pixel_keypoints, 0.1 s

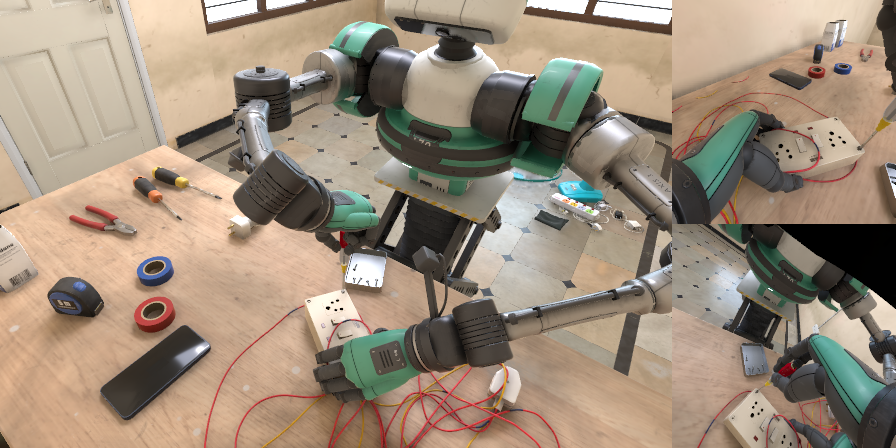R 11 34 616, 6 68 73, 75 -51 42, 0, tips 23 41 122, 25 57 126, 4 49 122, -10 41 57, -19 34 62. L 20 196 609, -24 32 92, 92 -23 32, 70, tips 15 -4 125, 22 -88 126, 4 -89 125, -12 -90 121, -28 -85 109. Camera 562, 1 -78 -63

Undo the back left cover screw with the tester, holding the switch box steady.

R502444500501536500511526499t495521490i496483493m501495497r500500500l501500500 L537689500534680497490704505t502464495i499520499m500513499r500504500l501500501
